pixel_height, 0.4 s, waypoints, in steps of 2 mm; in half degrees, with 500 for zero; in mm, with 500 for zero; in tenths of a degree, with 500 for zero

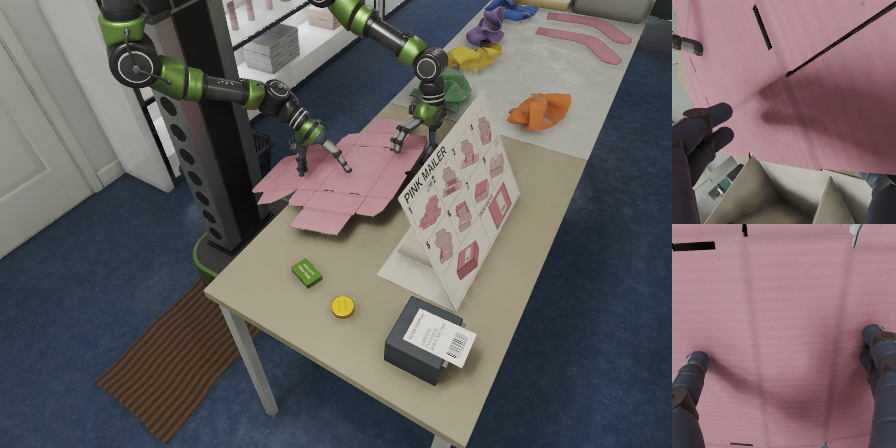R -76 818 979, 26 95 -17, -87 31 37, 126, tips 0 -76 145, 12 74 147, -12 74 146. L 164 780 984, -47 72 -51, 76 62 18, 88, tips 0 53 145, 12 -52 147, -12 -52 147. Base. Camera 1597, -4 73 68, 100 5 0

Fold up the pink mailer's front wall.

R324169388507500510499t500500500i500499499m500498501 L402153408508518499499t500500500i500500500m500500500 B500500500
